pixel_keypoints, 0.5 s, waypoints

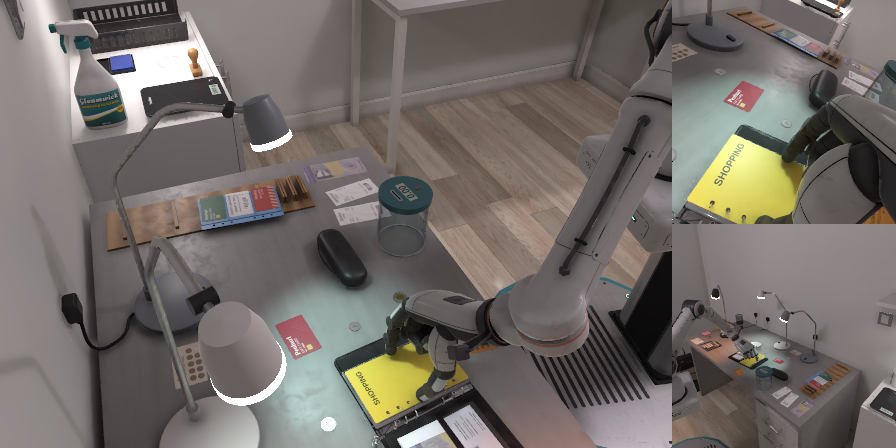R 118 235 905, -26 79 56, -46 -61 65, 48, tips 22 19 176, 21 115 178, 9 62 98, -14 58 87, -30 57 79. Base. Camera 809, -1 -75 -66

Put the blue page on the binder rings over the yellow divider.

R597637500584740497558687504t500493500i500505500m500500507r500499507l500499506 B500501500
